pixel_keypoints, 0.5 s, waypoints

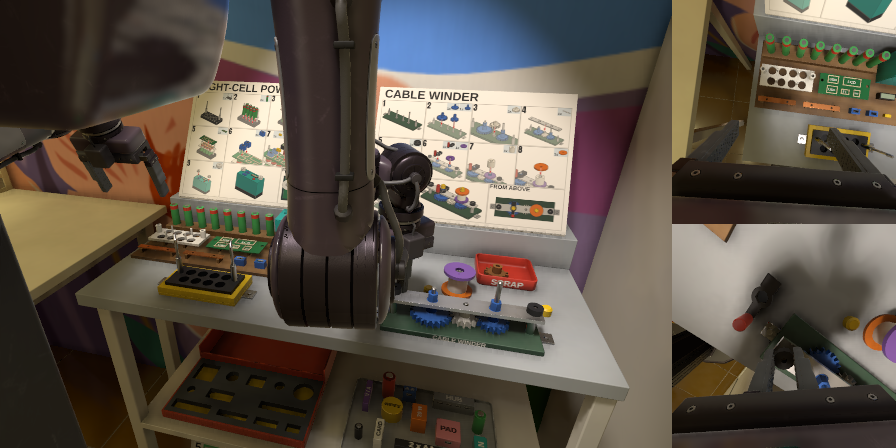R 99 107 698, -1 90 43, 87 -20 44, 22. L -383 -71 775, 6 70 71, 98 8 -17, 110. Base. Camera 457, 1 -90 -43

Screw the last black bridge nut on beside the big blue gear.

R562497500552590518563593482 L269362499 B500500500
